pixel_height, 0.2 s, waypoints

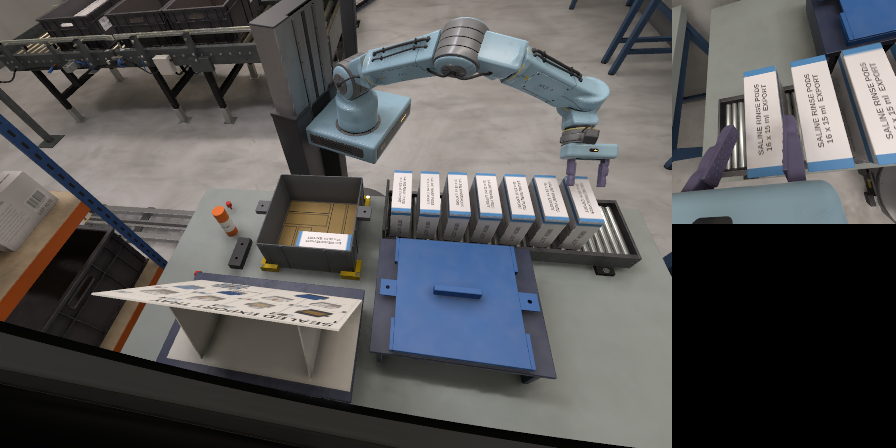R 503 612 527, -13 62 -77, -99 -2 16, 54. Base. Camera 813, -9 80 59, 99 12 0

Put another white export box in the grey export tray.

R572185192500500500507 B500500500
